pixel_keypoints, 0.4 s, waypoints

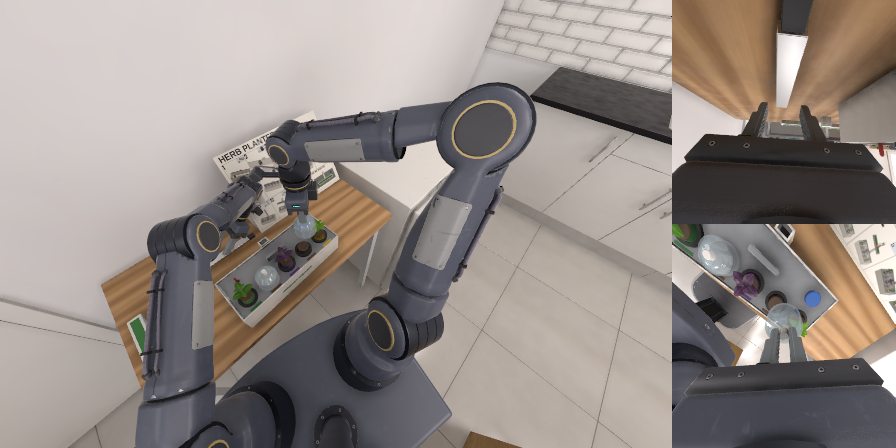R -90 -22 611, 0 59 81, -4 -81 59, 13. L -384 76 759, -50 82 27, 71 57 -41, 46. Base. Camera 709, 0 -59 -81

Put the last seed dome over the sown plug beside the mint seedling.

R457472573463519566464508557 L401489505392542505383524505 B500500500
